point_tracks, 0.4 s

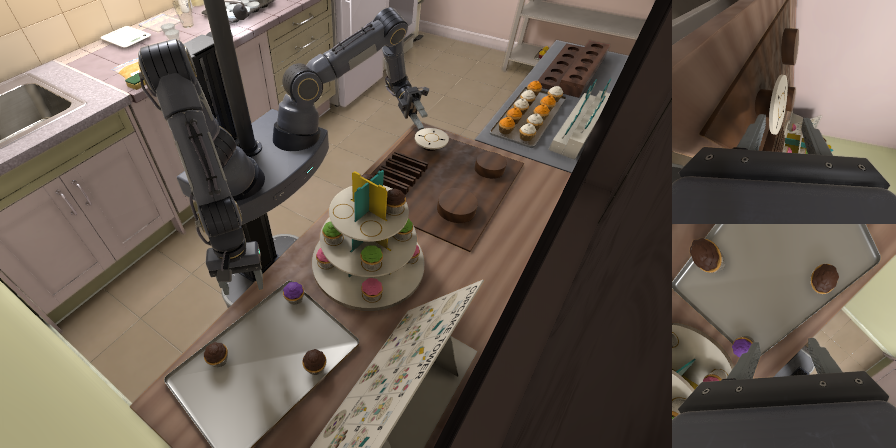R -218 146 1011, 5 72 70, -99 15 -8, 69. L 316 -380 1583, 34 81 -48, 3 -52 -85, 52. Base. Camera 988, -4 -68 -73
0: (230.8, 250.7, 0.927)
1: (261.0, 282.0, 1.014)
2: (223.1, 288.1, 1.007)
10: (407.3, 97.7, 1.641)
11: (422.9, 112.2, 1.552)
12: (419.1, 126.5, 1.613)
base: (0.000, 0.000, 0.000)

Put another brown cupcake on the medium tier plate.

0: (203.9, 295.4, 0.911)
1: (237.0, 322.8, 0.998)
2: (198.4, 329.2, 0.992)
10: (407.3, 97.7, 1.641)
11: (422.9, 112.2, 1.552)
12: (419.0, 126.4, 1.613)
